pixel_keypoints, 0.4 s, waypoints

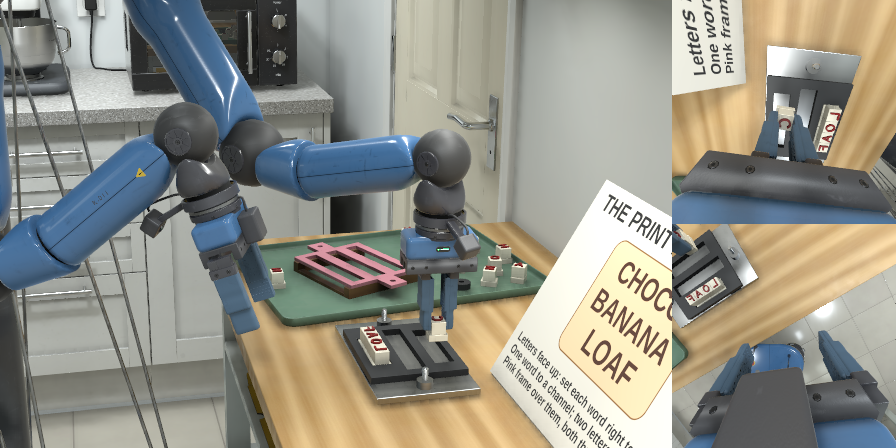R -100 99 1359, 34 91 25, -12 30 -95, 94. L 136 127 1513, 0 95 31, -99 4 -13, 19. Base. Camera 661, 0 -95 -31

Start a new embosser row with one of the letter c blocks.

R382486500 L607521496599648496613645495 B500500500
